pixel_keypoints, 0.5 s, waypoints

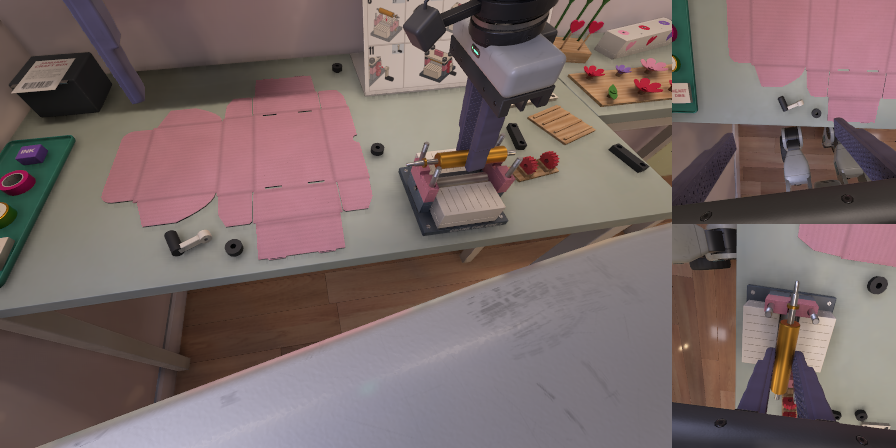R 193 -101 407, 21 51 84, -15 -83 54, 23. L -244 -103 235, 0 55 84, 94 -28 18, 128. Base. Head -19 57. Camera 386, 0 -54 -84

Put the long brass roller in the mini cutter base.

R687196359646360414649344380 L080076499 B500500500 E503498
